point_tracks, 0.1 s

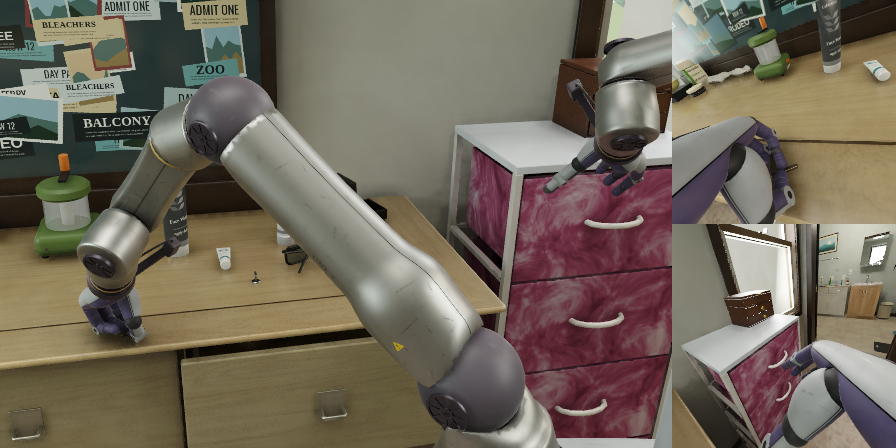R 393 -71 1144, -33 47 82, 86 -19 46, 106, tips 16 -12 136, 28 115 137, 6 116 138, -18 116 134. L -324 182 1132, 20 85 49, 72 21 -66, 0, tips 18 -41 112, 24 -58 113, 6 -34 93, -11 -29 83. Camera 604, 1 -92 -39
0: (629.4, 136.5, 1.046)
1: (551.0, 185.6, 1.115)
2: (606.0, 172.6, 1.173)
3: (0.016, -0.012, 0.136)
4: (0.028, 0.115, 0.137)
5: (0.006, 0.116, 0.138)
6: (-0.018, 0.116, 0.134)
10: (104.2, 275.9, 1.073)
11: (134.8, 339.2, 1.125)
12: (128.1, 335.3, 1.138)
13: (0.018, -0.041, 0.112)
14: (0.024, -0.058, 0.113)
15: (0.006, -0.034, 0.093)
16: (-0.011, -0.029, 0.083)

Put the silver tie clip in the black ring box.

0: (629.4, 136.6, 1.046)
1: (551.0, 185.5, 1.115)
2: (606.0, 172.6, 1.173)
10: (103.5, 271.4, 1.070)
11: (134.4, 335.1, 1.122)
12: (127.7, 331.2, 1.135)
13: (0.018, -0.042, 0.111)
14: (0.024, -0.056, 0.112)
15: (0.005, -0.032, 0.088)
16: (-0.011, -0.028, 0.078)
